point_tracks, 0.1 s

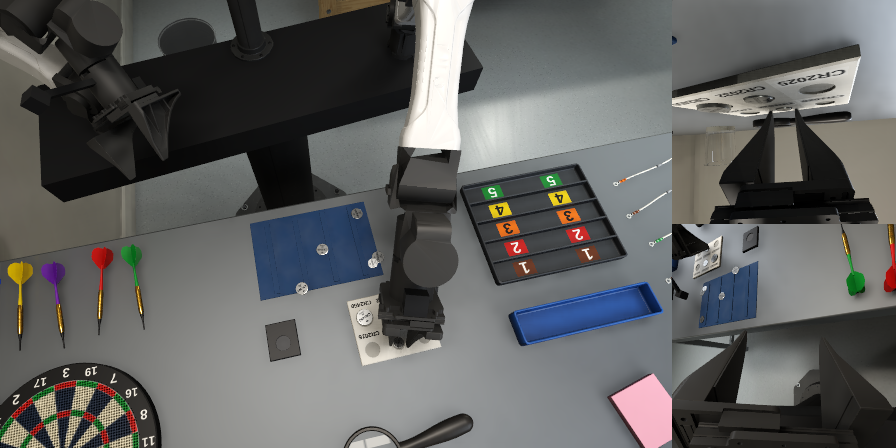R -290 -92 611, 49 79 36, -84 32 44, 75. L 94 168 595, -7 96 26, 100 8 -3, 22. Camera 631, 0 -41 -91
0: (86.4, 89.2, 0.567)
1: (163.6, 149.3, 0.590)
2: (123.9, 173.5, 0.632)
10: (408.0, 260.9, 0.564)
11: (413.0, 338.7, 0.595)
12: (384.2, 336.2, 0.596)

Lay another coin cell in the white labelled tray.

10: (408.2, 260.1, 0.561)
11: (412.2, 337.8, 0.594)
12: (383.4, 334.8, 0.595)
